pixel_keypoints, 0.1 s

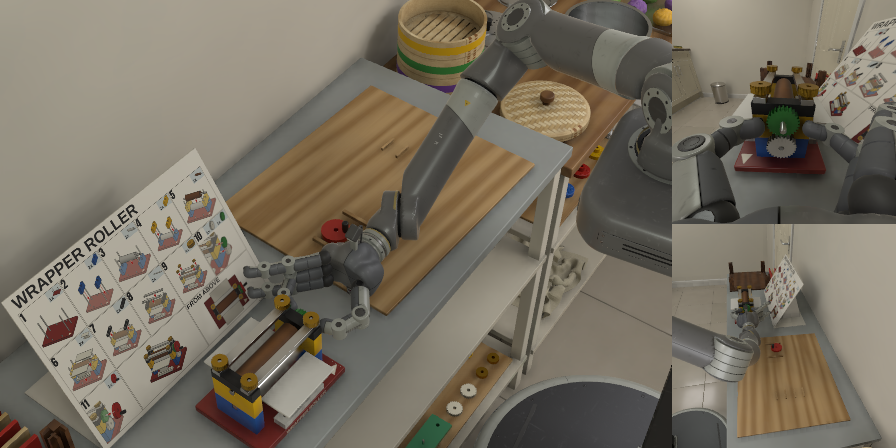R -52 157 1670, -60 62 -50, -79 -42 44, 46, tips 0 -36 158, 30 121 160, 0 34 160, -30 124 158. Base. Camera 1397, -2 -70 -71

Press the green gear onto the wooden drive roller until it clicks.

R510572499485657498450627499t500500500i500504496m500500500r500501499 B500500500
